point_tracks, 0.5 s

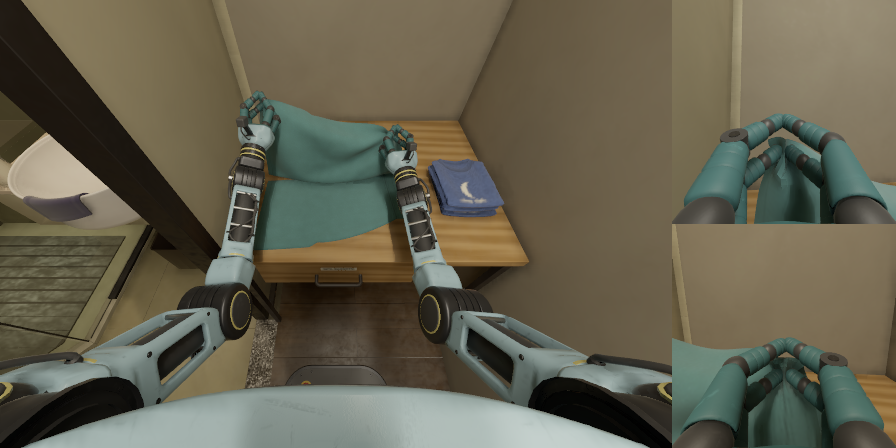R 170 -264 706, -12 -92 38, 99 -10 7, 0, tips 19 -3 130, 19 6 132, -19 9 128, -19 -8 128. L -192 -317 625, 8 -98 20, 100 8 -5, 0, tips 19 3 131, 19 -6 132, -19 -9 128, -19 8 128. Base. Head 0 55. Camera 779, 0 -57 -82
0: (402.1, 167.1, 0.660)
1: (389.6, 133.6, 0.705)
2: (396.2, 133.1, 0.707)
3: (0.019, -0.003, 0.130)
4: (0.019, 0.006, 0.132)
5: (-0.019, 0.009, 0.128)
6: (-0.019, -0.008, 0.128)
10: (254.0, 143.0, 0.601)
11: (264.9, 101.4, 0.625)
12: (257.3, 101.0, 0.626)
13: (0.019, 0.003, 0.131)
14: (0.019, -0.006, 0.132)
15: (-0.019, -0.009, 0.128)
16: (-0.019, 0.008, 0.128)
base: (0.000, 0.000, 0.000)
head: (0.000, 0.960)

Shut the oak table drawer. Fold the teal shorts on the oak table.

0: (401.8, 171.2, 0.661)
1: (389.6, 137.2, 0.705)
2: (396.2, 136.7, 0.707)
3: (0.019, 0.028, 0.107)
4: (0.019, -0.040, 0.089)
5: (-0.019, -0.028, 0.098)
6: (-0.019, 0.029, 0.097)
10: (255.3, 153.1, 0.610)
11: (265.5, 111.4, 0.633)
12: (257.9, 111.0, 0.634)
13: (0.019, -0.028, 0.107)
14: (0.019, 0.039, 0.089)
15: (-0.019, 0.029, 0.097)
16: (-0.019, -0.029, 0.098)
